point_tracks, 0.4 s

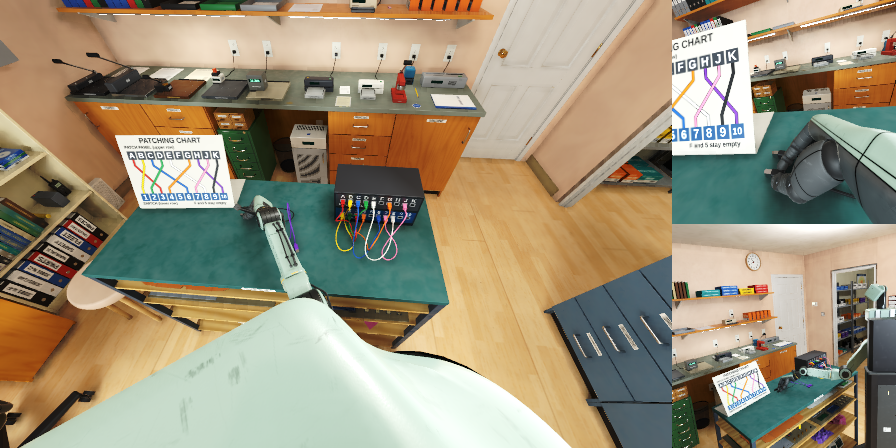R -378 -41 959, -70 36 62, 15 -77 61, 0, tips 21 44 149, 22 69 150, 8 53 82, -13 49 72. Base. Head 59 52. Camera 1606, 0 -62 -79
0: (260.5, 201.7, 0.884)
1: (245.7, 215.1, 0.952)
2: (247.6, 211.6, 0.965)
3: (0.021, 0.044, 0.149)
4: (0.022, 0.069, 0.150)
5: (0.008, 0.053, 0.082)
6: (-0.013, 0.049, 0.072)
base: (0.000, 0.000, 0.000)
head: (1.030, 0.907)

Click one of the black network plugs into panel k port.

0: (258.8, 196.4, 0.862)
1: (243.8, 210.5, 0.930)
2: (245.7, 207.0, 0.942)
3: (0.021, 0.052, 0.146)
4: (0.023, 0.060, 0.147)
5: (0.008, 0.053, 0.077)
6: (-0.013, 0.050, 0.068)
